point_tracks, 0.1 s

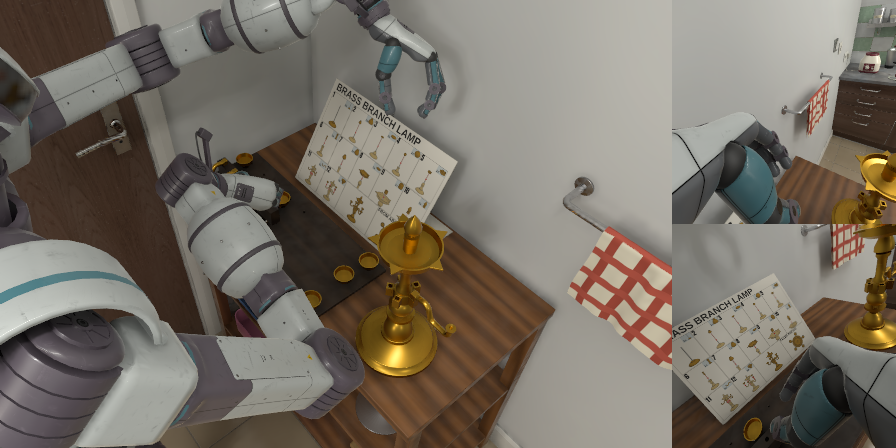R -169 -79 1324, 2 -6 100, 95 31 0, 12, tips 21 35 153, 23 81 155, 9 54 93. L 137 -228 1118, -3 93 36, -100 -5 4, 42, tips 22 -27 153, 34 -90 155, 9 -89 154. Base. Camera 1117, 0 -67 -74
0: (252.7, 188.4, 1.204)
1: (254.5, 186.3, 1.324)
2: (267.8, 190.6, 1.324)
3: (0.021, 0.035, 0.153)
4: (0.023, 0.081, 0.155)
5: (0.009, 0.054, 0.093)
10: (410.9, 40.1, 1.075)
11: (389.8, 104.5, 1.120)
12: (422.2, 105.7, 1.117)
13: (0.022, -0.027, 0.153)
14: (0.034, -0.090, 0.155)
15: (0.009, -0.089, 0.154)
base: (0.000, 0.000, 0.000)

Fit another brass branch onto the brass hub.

0: (236.4, 193.7, 1.252)
1: (244.2, 189.6, 1.372)
2: (256.5, 194.7, 1.369)
3: (0.021, 0.036, 0.153)
10: (410.8, 40.0, 1.075)
11: (389.9, 104.4, 1.119)
12: (422.2, 105.6, 1.117)
13: (0.022, -0.026, 0.153)
14: (0.034, -0.090, 0.154)
15: (0.009, -0.090, 0.154)
